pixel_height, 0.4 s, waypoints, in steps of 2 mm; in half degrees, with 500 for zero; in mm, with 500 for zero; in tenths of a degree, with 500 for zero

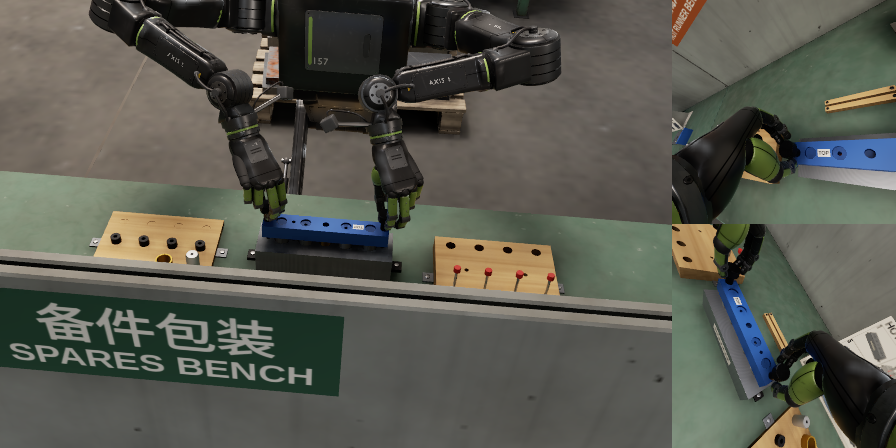R -91 930 1053, -1 100 0, 52 0 -85, 30, tips 15 25 124, 24 69 126, 6 70 125, -10 41 66, -21 39 59. L 131 930 1035, 0 100 0, -40 0 92, 30, tips 15 -24 124, 23 -70 126, 6 -69 126, -10 -40 66, -21 -38 59. Base. Camera 1869, 3 68 73, 100 -4 0

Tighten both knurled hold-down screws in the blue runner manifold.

R266204469500432500501t500500500i500500500m500500500r500500500l500499501 L385214469501432500501t500500500i501501500m500501500r500500500l500499501 B500500500
